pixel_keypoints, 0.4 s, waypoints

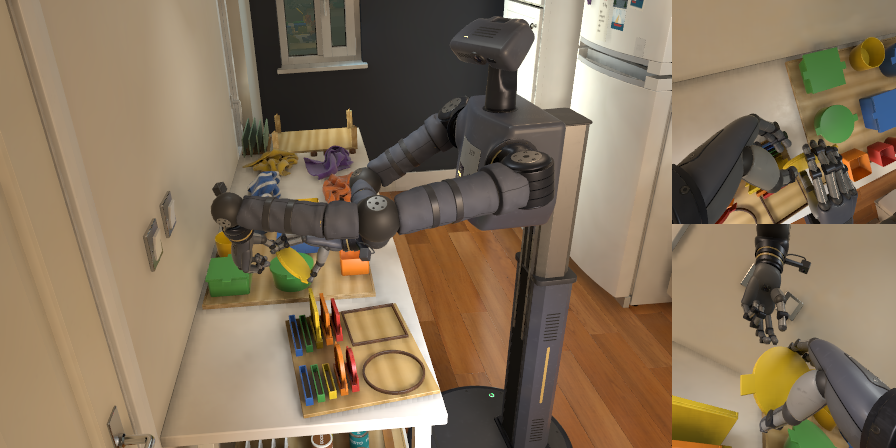R -107 103 1432, -66 69 29, -75 -61 -26, 96, tips 16 -11 123, 21 111 121, 4 108 124, -13 106 122, -28 104 103. L -162 74 1366, 68 20 71, 60 -71 -37, 30, tips 15 -25 124, 24 -69 125, 6 -69 125, -10 -40 66, -21 -39 60. Base. Camera 894, -5 -89 -45

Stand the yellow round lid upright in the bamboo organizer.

R488510501473577500440540502t497537501i498470506m501480502r501491502l500500500 L406534525449539524440557522t500500500i500500500m500500500r500500500l500500500 B500500500
